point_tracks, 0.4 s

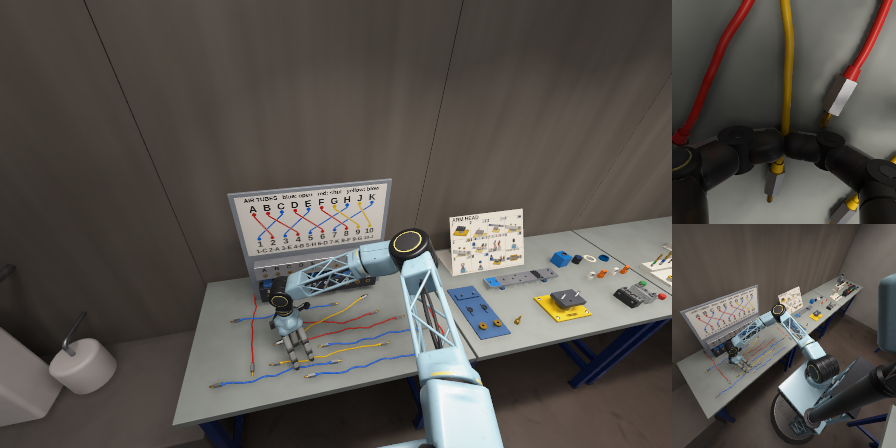R -186 464 1069, 0 83 56, 56 47 -69, 0, tips 0 -11 158, 30 122 159, 0 8 159, -30 120 161. Base. Head -9 36. Camera 1004, 0 -81 -58
0: (285.9, 319.2, 1.002)
1: (288.0, 335.7, 1.076)
2: (290.1, 339.5, 1.062)
3: (0.000, -0.011, 0.158)
4: (0.030, 0.122, 0.159)
5: (0.000, 0.008, 0.159)
6: (-0.030, 0.120, 0.161)
base: (0.000, 0.000, 0.000)
head: (-0.151, 0.621)

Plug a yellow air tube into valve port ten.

0: (285.8, 316.8, 0.990)
1: (287.5, 332.8, 1.067)
2: (289.7, 336.7, 1.054)
3: (0.000, 0.006, 0.146)
4: (0.030, 0.111, 0.167)
5: (0.000, -0.017, 0.141)
6: (-0.030, 0.109, 0.169)
base: (0.000, 0.000, -0.001)
head: (-0.154, 0.622)
